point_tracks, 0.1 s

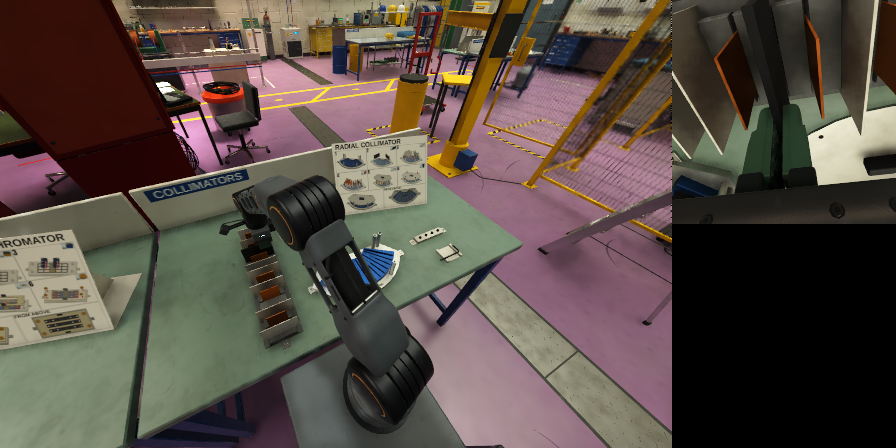R -243 66 765, 0 70 71, -43 -64 64, 4. Base. Camera 674, 0 -71 -71
0: (254.8, 216.9, 0.679)
1: (264.6, 244.8, 0.757)
2: (263.1, 239.9, 0.772)
base: (0.000, 0.000, 0.000)

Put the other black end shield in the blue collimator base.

0: (251.4, 205.4, 0.647)
1: (261.8, 235.4, 0.726)
2: (260.5, 231.3, 0.738)
